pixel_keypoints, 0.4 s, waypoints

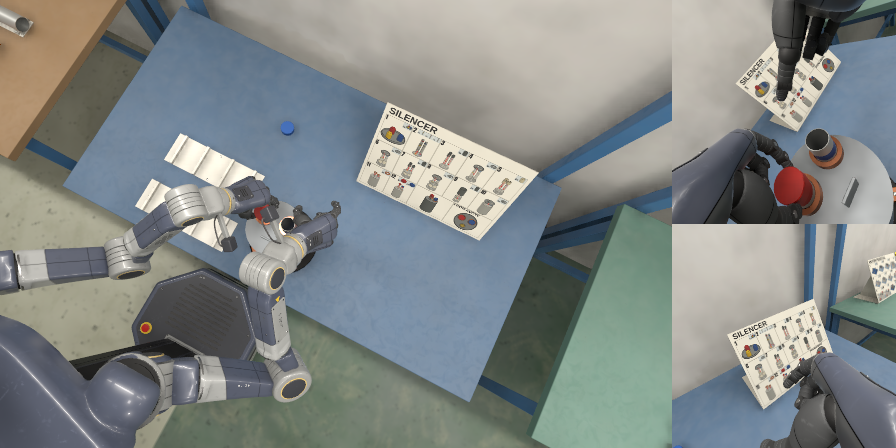R -43 -39 946, -9 -49 87, 99 -13 3, 44, tips 15 7 125, 15 87 126, 6 44 74, -10 40 66, -21 39 60. L -179 -35 1014, 4 23 97, -84 53 -10, 22, tips 14 -20 124, 24 -69 126, 6 -45 62, -10 -43 56, -22 -42 51. Base. Camera 1260, 1 -18 -98

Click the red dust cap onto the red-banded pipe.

R483513500468476500493471500t500500500i500500500m500500500r500500500l501500499 L416456504422483504432474503t507463487i497535484m500500500r500500500l501500500 B500500500
